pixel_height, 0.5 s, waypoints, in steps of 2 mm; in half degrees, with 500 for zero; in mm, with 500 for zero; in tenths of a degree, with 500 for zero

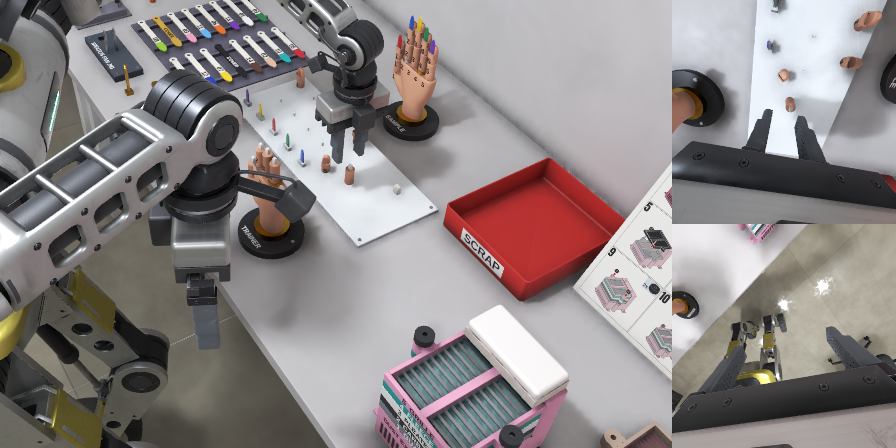R -89 601 487, 0 100 0, 10 0 -99, 110. L 71 871 1010, 0 100 0, 86 0 52, 32. Base. Camera 1758, 4 72 69, 100 -6 0

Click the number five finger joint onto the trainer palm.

L351152438500486500500 B500500500
